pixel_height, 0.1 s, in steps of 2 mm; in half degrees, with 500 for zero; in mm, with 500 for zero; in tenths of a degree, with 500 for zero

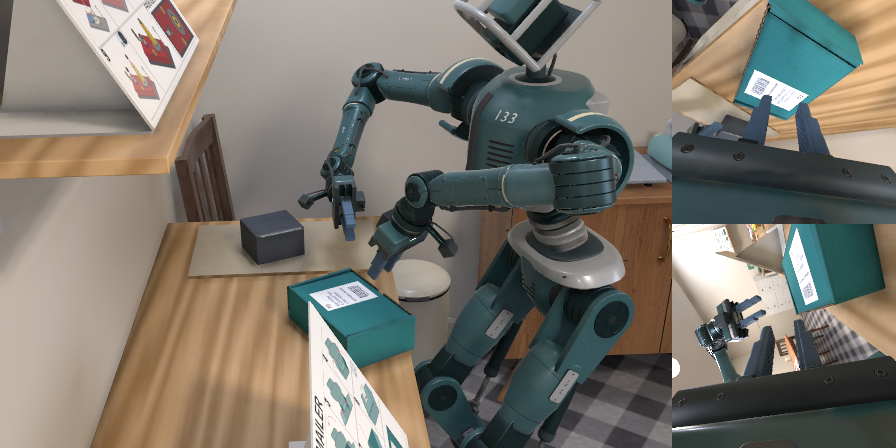R 16 740 1574, 12 23 -96, -3 97 23, 24. L 70 717 1354, -35 88 32, -68 -1 -73, 30. Base. Camera 1670, -1 42 91, 100 2 0

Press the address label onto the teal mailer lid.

done
